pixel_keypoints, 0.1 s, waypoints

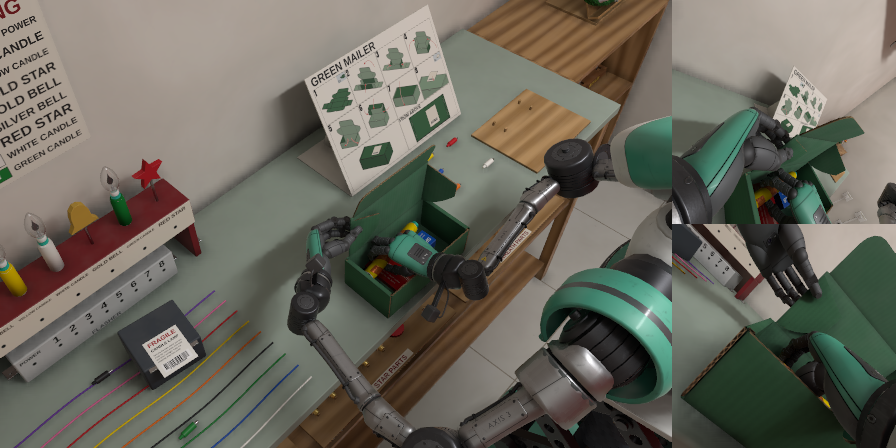R 100 80 1376, -40 19 90, -69 -70 -16, 24, tips 15 30 123, 23 71 125, 6 68 124, -11 43 56, -22 42 51. L 36 10 1266, 79 -36 50, 60 64 -49, 0, tips 16 -43 124, 22 -57 125, 5 -57 122, -12 -56 119, -27 -57 109. Base. Camera 1142, 0 -64 -76

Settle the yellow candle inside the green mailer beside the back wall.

R573541500554567501536541500t500492501i500500500m499504500r501499501l501499501 L468541501520511501514501501t502471485i498515494m499506497r500503499l500499500 B500500500
